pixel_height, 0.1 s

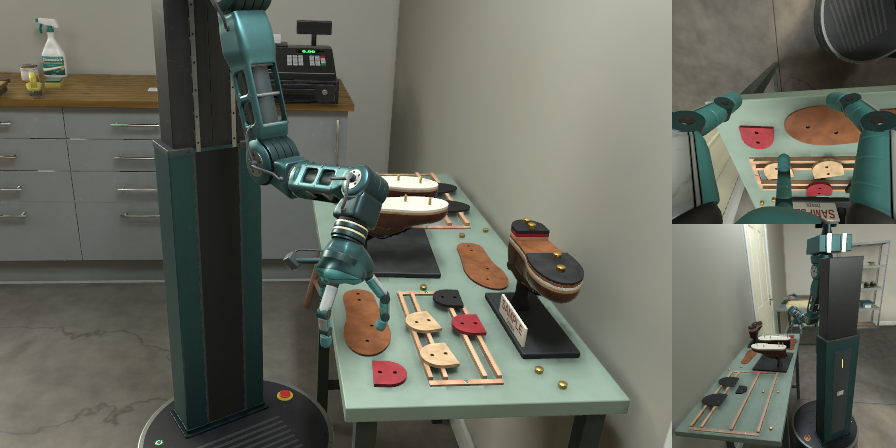R 35 589 956, 3 100 -5, 50 3 87, 109, tips 0 -63 153, 54 31 152, -54 31 153. Base. Camera 657, 1 39 92, 100 -3 0

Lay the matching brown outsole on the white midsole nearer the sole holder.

R351319066501481501501t500500500i500500500m500500500 B500500500
